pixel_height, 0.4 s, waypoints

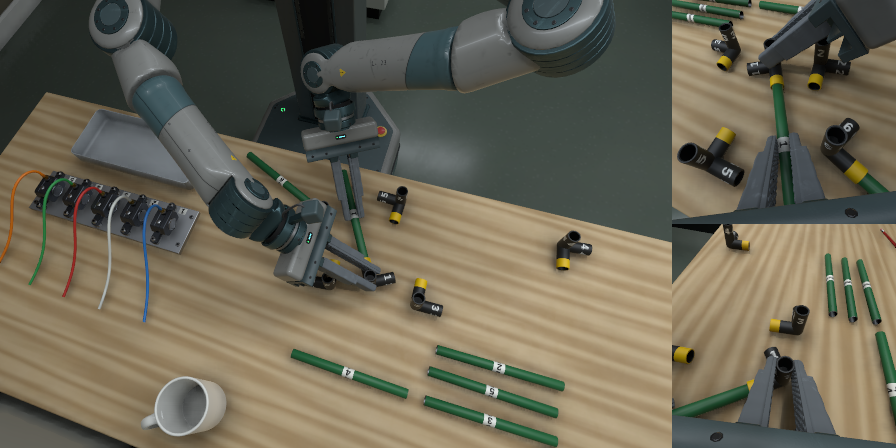R 10 696 204, 69 69 -21, -29 0 -96, 20. L -15 717 340, 13 76 -63, -98 0 -20, 15. Camera 737, -6 91 40, 100 7 0

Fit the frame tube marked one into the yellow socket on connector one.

R367275034502499501481 L354216021499500500485
